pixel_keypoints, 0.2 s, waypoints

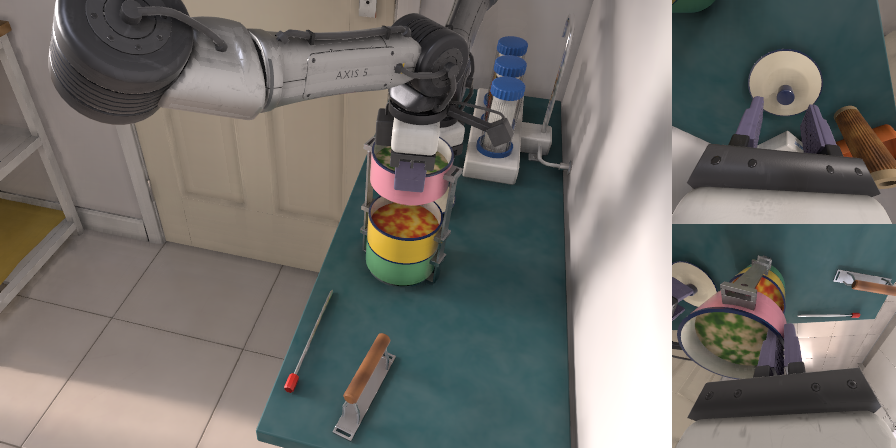R 97 -60 757, -1 74 67, -15 66 -73, 6. L 164 -100 1011, 0 74 67, -43 -61 66, 48. Base. Camera 681, 1 -74 -67

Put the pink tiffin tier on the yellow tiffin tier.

R581315503573428501572442506 L600325500 B500500500
